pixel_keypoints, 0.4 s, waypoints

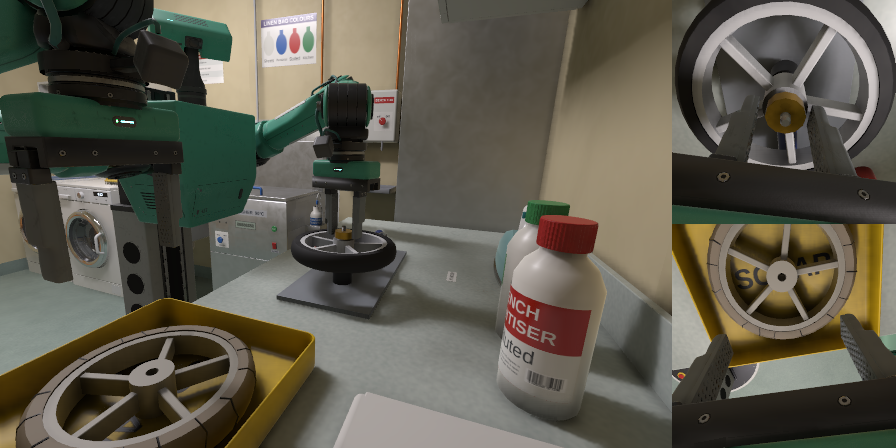R -191 21 286, -2 97 22, -38 20 -90, 89. L 15 10 575, -2 98 22, -83 -13 54, 41. Base. Camera 248, 2 -97 -22

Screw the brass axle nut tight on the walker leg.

R267321495338512500214564501 L509405499503505481512507520 B500499500
